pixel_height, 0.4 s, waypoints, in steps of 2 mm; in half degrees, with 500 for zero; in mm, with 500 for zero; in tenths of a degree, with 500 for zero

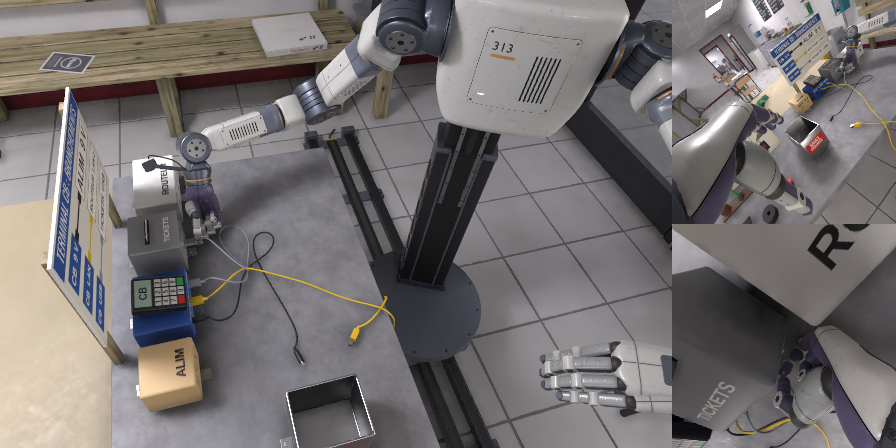R -269 917 677, 18 30 -94, -6 95 30, 0, tips 16 37 107, 19 53 109, 7 45 63, -10 42 56, -22 42 51. L 360 595 243, -30 94 17, 93 33 -15, 96, tips 15 12 123, 21 -106 124, 4 -106 125, -13 -107 122, -28 -104 102. Base. Camera 1774, 4 77 63, 100 -6 0

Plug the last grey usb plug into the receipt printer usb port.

R200242428508500502500t502499499i500504497m499499508r500499505l501498507 L584376590500500500500 B500500500
